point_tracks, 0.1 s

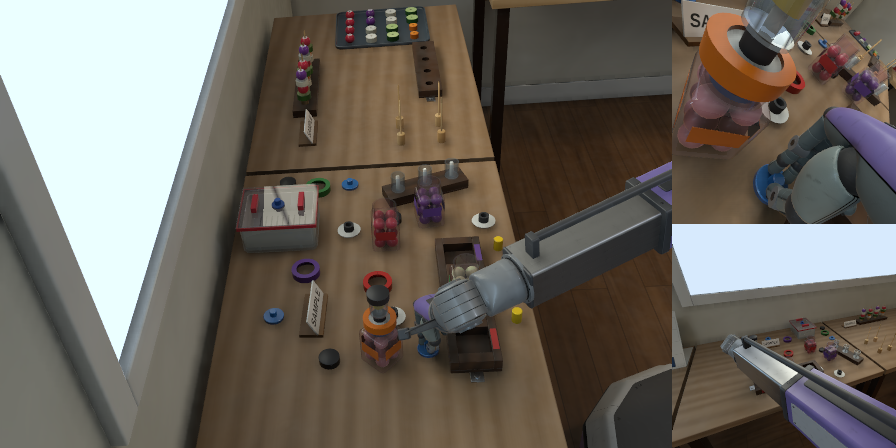R 167 213 1366, 8 77 64, -22 -61 76, 6, tips 15 37 121, 24 58 122, 6 58 122, -8 30 74, -17 31 64. Base. Camera 1071, -9 -77 -64
0: (427.2, 294.3, 1.289)
1: (429.8, 346.8, 1.356)
2: (425.3, 336.2, 1.376)
3: (0.015, 0.037, 0.121)
4: (0.024, 0.058, 0.122)
5: (0.006, 0.058, 0.122)
6: (-0.008, 0.030, 0.074)
7: (-0.017, 0.031, 0.064)
base: (0.000, 0.000, 0.000)

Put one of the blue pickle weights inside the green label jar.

0: (427.2, 294.3, 1.289)
1: (429.3, 345.5, 1.358)
2: (425.8, 337.4, 1.373)
3: (0.016, 0.046, 0.118)
4: (0.023, 0.053, 0.121)
5: (0.006, 0.055, 0.120)
6: (-0.008, 0.029, 0.070)
7: (-0.016, 0.030, 0.060)
